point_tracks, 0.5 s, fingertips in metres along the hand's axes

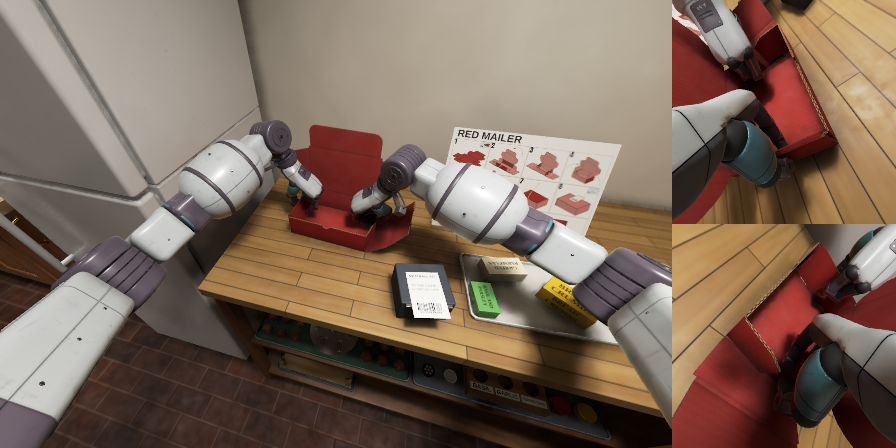R 119 -6 815, 33 50 80, -92 -3 40, 0, tips 25 44 133, 29 65 135, 9 56 78. L -109 -53 842, -21 55 81, -96 -28 -6, 2, tips 22 -44 152, 24 -77 154, 9 -57 81. Base. Head -2 44. Camera 594, 0 -71 -70
0: (363.7, 199.1, 0.719)
1: (376.0, 221.2, 0.811)
2: (369.8, 221.0, 0.819)
3 thumb: (0.025, 0.044, 0.133)
4 index: (0.029, 0.065, 0.135)
5 middle: (0.009, 0.056, 0.078)
10: (305.9, 181.7, 0.745)
11: (298.3, 205.8, 0.842)
12: (304.7, 207.7, 0.843)
13 thumb: (0.022, -0.044, 0.152)
14 index: (0.024, -0.077, 0.154)
15 middle: (0.009, -0.057, 0.081)
base: (0.000, 0.000, 0.000)
head: (-0.029, 0.776)

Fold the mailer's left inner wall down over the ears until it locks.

0: (363.4, 199.7, 0.721)
1: (376.0, 221.6, 0.812)
2: (369.8, 221.5, 0.820)
3 thumb: (0.028, 0.059, 0.126)
4 index: (0.030, 0.052, 0.127)
5 middle: (0.009, 0.055, 0.079)
10: (299.8, 178.9, 0.746)
11: (297.6, 205.5, 0.842)
12: (303.6, 206.6, 0.841)
13 thumb: (0.025, -0.067, 0.144)
14 index: (0.028, -0.056, 0.146)
15 middle: (0.009, -0.056, 0.079)
